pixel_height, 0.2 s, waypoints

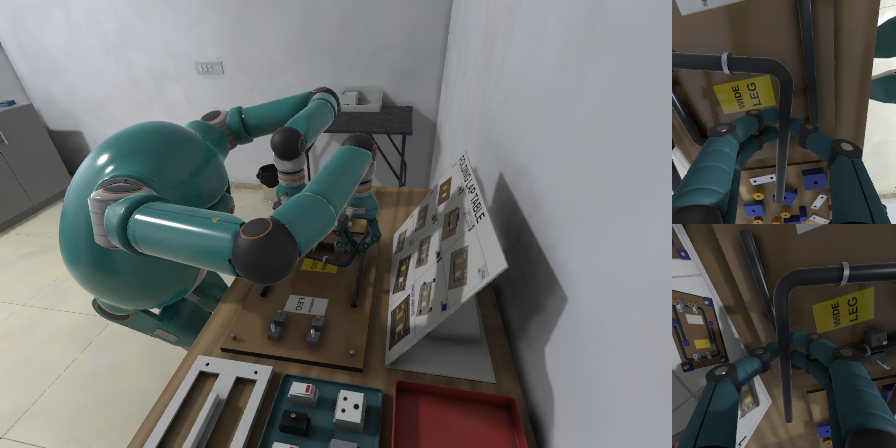R 35 478 627, 0 100 1, -91 0 42, 7, tips 0 -12 145, 12 12 146, -12 12 146. L -111 477 683, 0 100 0, -91 0 41, 7, tips 0 12 145, 12 -12 146, -12 -12 146. Base. Camera 563, -2 55 83, 100 4 0

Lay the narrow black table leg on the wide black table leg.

R357245086500499499493t500521489i500484493m500483493 L298233087500499500493t500479489i500517493m500516493 B480474470
